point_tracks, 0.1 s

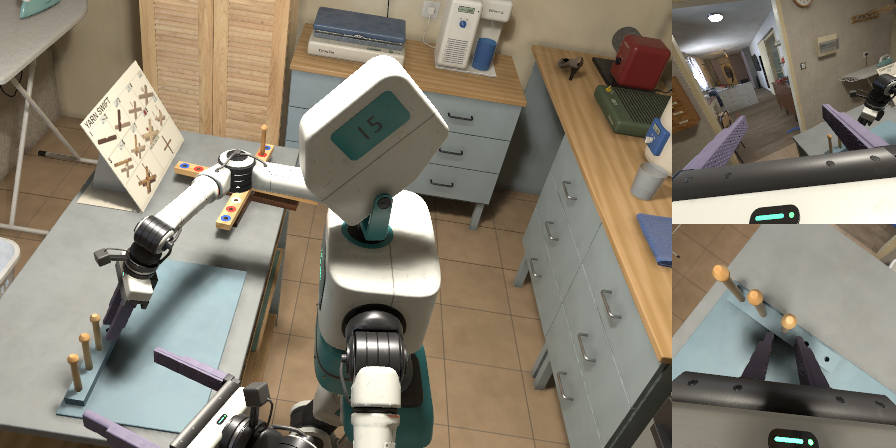R -483 222 1356, -47 78 42, -38 -61 70, 36. L -285 226 873, -90 -31 32, 43 -43 80, 128. Base. Camera 1151, 13 -78 -61
0: (129.2, 285.2, 1.306)
1: (112.0, 335.8, 1.336)
2: (108.7, 317.0, 1.376)
10: (200.8, 421.5, 0.834)
11: (163.4, 354.4, 0.932)
12: (89.3, 422.5, 0.814)
base: (0.000, 0.000, 0.000)

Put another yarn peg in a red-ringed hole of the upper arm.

0: (128.0, 286.2, 1.307)
1: (110.7, 336.7, 1.337)
2: (107.5, 317.9, 1.377)
10: (200.8, 421.4, 0.834)
11: (163.4, 354.3, 0.932)
12: (89.3, 422.3, 0.814)
